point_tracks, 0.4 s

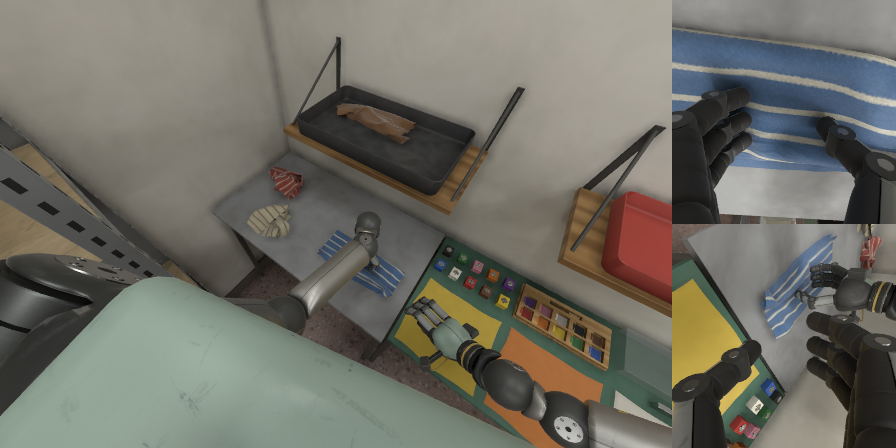R 221 245 646, -36 -17 92, -39 -87 -31, 40, tips 0 -30 145, 23 28 147, 0 28 147, -23 28 146. L 93 138 896, 0 58 81, 81 48 -34, 57, tips 0 38 145, 23 -37 147, 0 -37 147, -23 -37 147. Base. Head 23 54. Camera 829, 0 -58 -81
0: (455.1, 343.3, 0.536)
1: (421.4, 323.5, 0.655)
2: (415.1, 306.7, 0.636)
3: (0.000, -0.030, 0.145)
4: (0.023, 0.028, 0.147)
5: (0.000, 0.028, 0.147)
6: (-0.023, 0.028, 0.146)
10: (363.5, 243.7, 0.799)
11: (369.3, 266.1, 0.883)
12: (351.6, 255.0, 0.909)
13: (0.000, 0.038, 0.145)
14: (0.023, -0.037, 0.147)
15: (0.000, -0.037, 0.147)
16: (-0.023, -0.037, 0.147)
base: (0.000, 0.000, 0.000)
head: (0.397, 0.950)

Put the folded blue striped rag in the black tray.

0: (455.1, 343.1, 0.537)
1: (421.5, 323.5, 0.656)
2: (415.0, 306.6, 0.637)
10: (363.2, 244.2, 0.800)
11: (367.6, 265.7, 0.886)
12: (352.7, 256.4, 0.908)
13: (0.000, 0.031, 0.145)
14: (0.023, -0.029, 0.147)
15: (0.000, -0.029, 0.147)
16: (-0.023, -0.029, 0.147)
head: (0.395, 0.948)
